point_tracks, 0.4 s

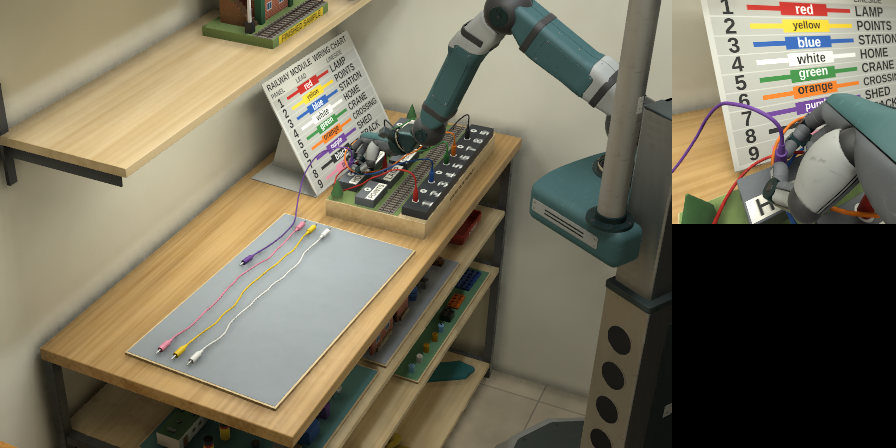R 34 -131 2525, -63 73 27, -31 -56 77, 2, tips 18 34 106, 18 56 108, 7 45 63. Base. Camera 2102, 0 -85 -52
0: (381.3, 130.1, 2.492)
1: (350.6, 170.4, 2.517)
2: (347.7, 165.7, 2.534)
3: (0.018, 0.034, 0.106)
4: (0.018, 0.056, 0.108)
5: (0.007, 0.045, 0.063)
base: (0.000, 0.000, 0.000)

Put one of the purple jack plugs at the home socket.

0: (378.6, 125.9, 2.487)
1: (350.3, 167.8, 2.514)
2: (347.2, 163.4, 2.529)
3: (0.018, 0.038, 0.104)
4: (0.019, 0.052, 0.106)
